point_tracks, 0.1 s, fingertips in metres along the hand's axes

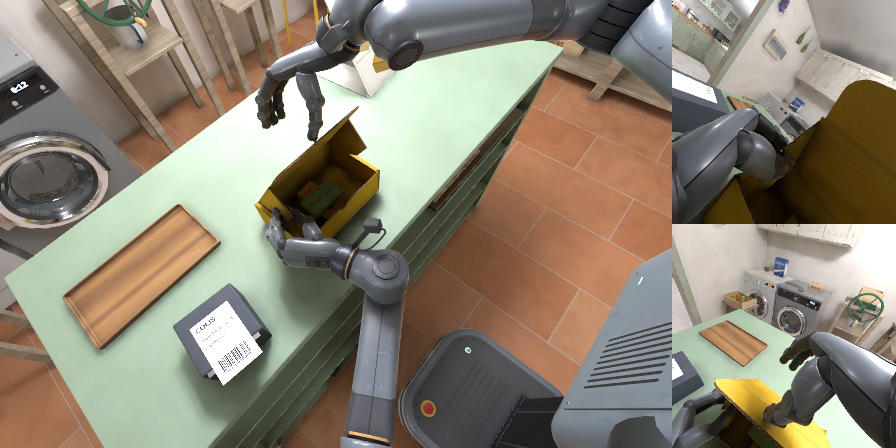R -74 -162 549, -11 78 62, -88 -37 30, 66, tips 17 5 123, 27 88 124, 6 88 124, -16 88 121. L -96 -17 631, -43 -67 61, 90 -35 25, 0, tips 19 -41 122, 25 -59 126, 6 -56 125, -13 -52 120. Base. Camera 646, -8 -48 -87
0: (292.3, 42.8, 0.475)
1: (312.3, 131.6, 0.537)
2: (268.1, 116.8, 0.562)
3 thumb: (0.017, 0.005, 0.123)
4 index: (0.027, 0.088, 0.124)
5 middle: (0.006, 0.088, 0.124)
6 ring: (-0.016, 0.088, 0.121)
10: (308.2, 260.7, 0.558)
11: (288.8, 212.0, 0.634)
12: (278.7, 215.7, 0.629)
13 thumb: (0.019, -0.041, 0.122)
14 index: (0.025, -0.059, 0.126)
15 middle: (0.006, -0.056, 0.125)
16 ring: (-0.013, -0.052, 0.120)
base: (0.000, 0.000, 0.000)

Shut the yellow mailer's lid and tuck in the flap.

0: (291.7, 43.4, 0.478)
1: (311.7, 131.7, 0.539)
2: (267.7, 117.1, 0.565)
10: (308.6, 261.0, 0.566)
11: (290.7, 213.4, 0.644)
12: (280.8, 216.9, 0.639)
13 thumb: (0.022, -0.058, 0.115)
14 index: (0.023, -0.042, 0.120)
15 middle: (0.006, -0.049, 0.121)
